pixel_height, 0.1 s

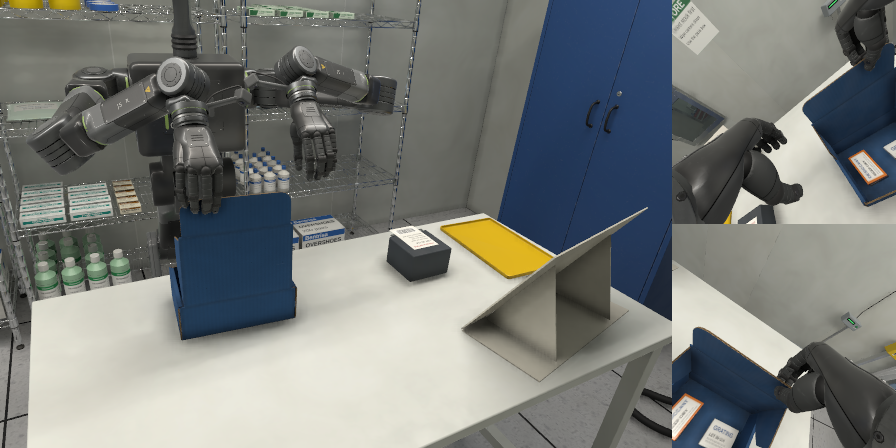R -200 370 791, 1 100 0, 41 0 -91, 0, tips 15 40 124, 21 53 125, 4 53 124, -13 53 122, -28 52 109. L -40 355 960, 3 100 -8, -40 9 91, 64, tips 15 -8 125, 21 -87 125, 4 -86 125, -13 -87 121, -27 -89 109. Base. Camera 658, 3 45 89, 100 -6 0

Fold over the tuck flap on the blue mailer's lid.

R210205286484500493500t506537477i498479489m500489495r501494497l501498499 L305169303500500500499t500500500i500500500m500500500r500500500l500500500 B500500500
